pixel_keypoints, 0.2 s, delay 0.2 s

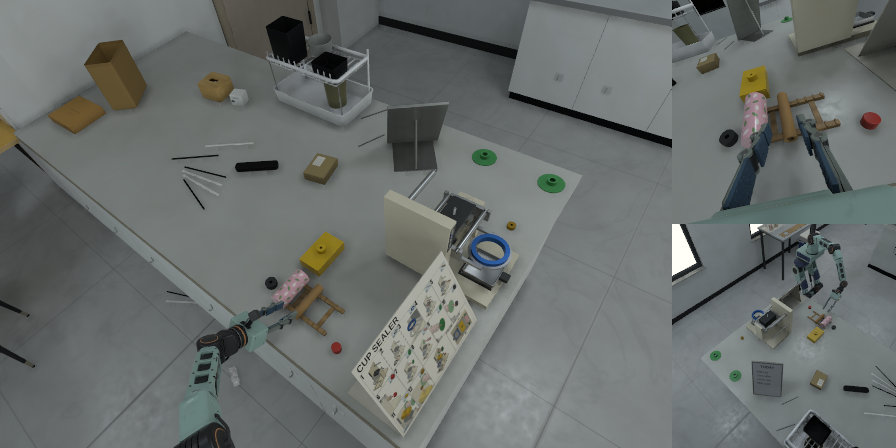R -161 273 1271, 57 -19 79, 78 44 -45, 46. Base. Camera 1243, -11 -61 -78

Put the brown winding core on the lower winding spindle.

R430653542449624538464640539 B500500500
